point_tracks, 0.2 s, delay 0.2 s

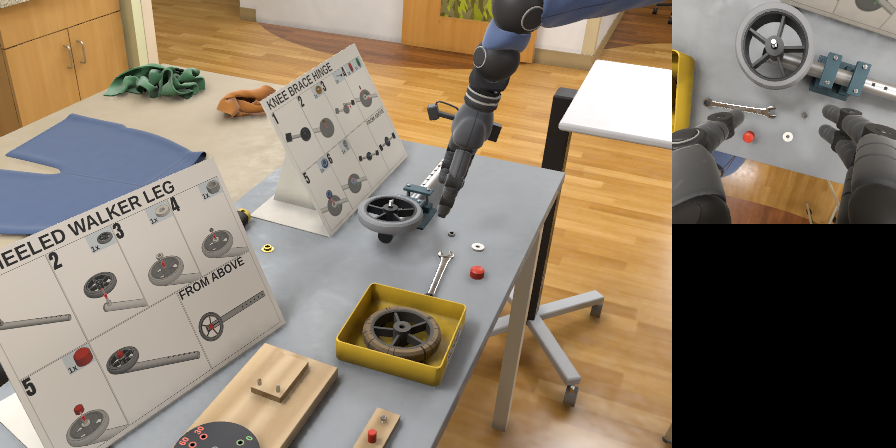R 212 -64 1353, -22 82 53, 24 -48 85, 103, tips 0 -65 177, 15 60 178, -15 61 178. Base. Camera 1585, 1 -86 -51
0: (468.3, 132.6, 1.290)
1: (444.3, 204.1, 1.301)
2: (451.1, 175.4, 1.405)
3: (0.000, -0.065, 0.177)
4: (0.015, 0.060, 0.178)
5: (-0.015, 0.061, 0.178)
base: (0.000, 0.000, 0.000)

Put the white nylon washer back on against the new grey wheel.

0: (490.6, 158.8, 1.316)
1: (476.7, 227.1, 1.339)
2: (482.6, 204.4, 1.416)
3: (0.000, -0.053, 0.177)
4: (0.015, 0.040, 0.169)
5: (-0.015, 0.041, 0.170)
base: (0.000, 0.000, 0.001)
